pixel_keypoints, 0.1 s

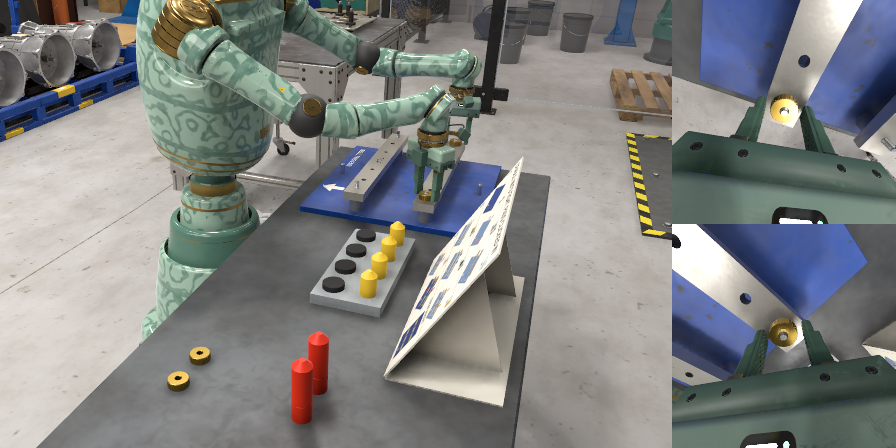R 213 -74 1583, -3 90 44, 60 37 -71, 45. L 344 -243 1934, -3 90 44, -98 -11 15, 45. Base. Camera 713, 3 -90 -44

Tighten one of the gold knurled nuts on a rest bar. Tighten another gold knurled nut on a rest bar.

R594379500576446493602455507 L623311500608374493629372506 B500500500
